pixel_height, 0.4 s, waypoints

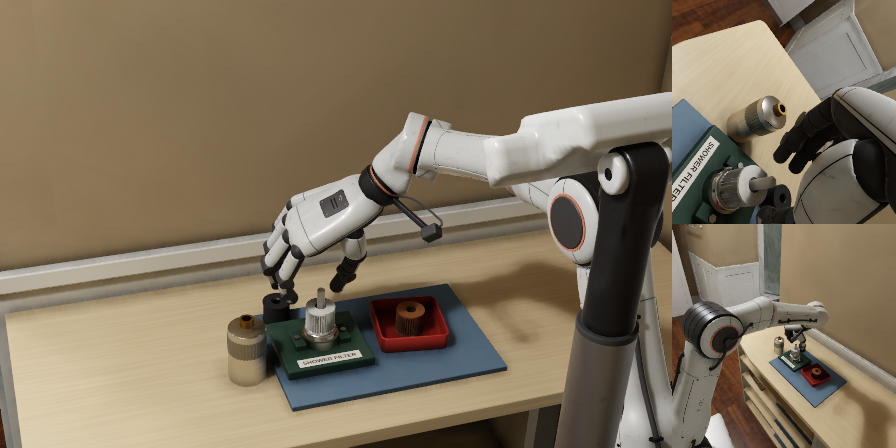R -6 969 1420, -11 95 29, -95 -1 -31, 53, tips 21 30 176, 30 104 178, 5 103 178, -17 99 173, -39 103 155. Base. Camera 1095, 1 52 86, 100 -3 0

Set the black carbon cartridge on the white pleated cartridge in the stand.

R278280092506498501510t500495500i500504500m500504500r500509500l500508500 B500500500
